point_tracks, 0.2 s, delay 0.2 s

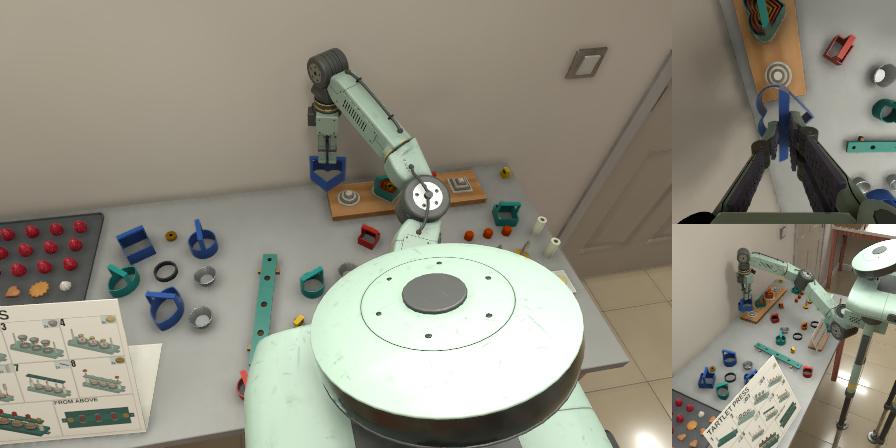R -22 -180 1168, -2 65 76, -2 76 -65, 12. Base. Camera 969, 1 -65 -76
0: (326.6, 114.9, 1.077)
1: (326.7, 149.4, 1.178)
2: (326.3, 157.5, 1.158)
base: (0.000, 0.000, 0.000)

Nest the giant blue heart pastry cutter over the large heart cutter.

0: (367.9, 109.0, 1.086)
1: (364.1, 144.0, 1.187)
2: (365.6, 151.4, 1.168)
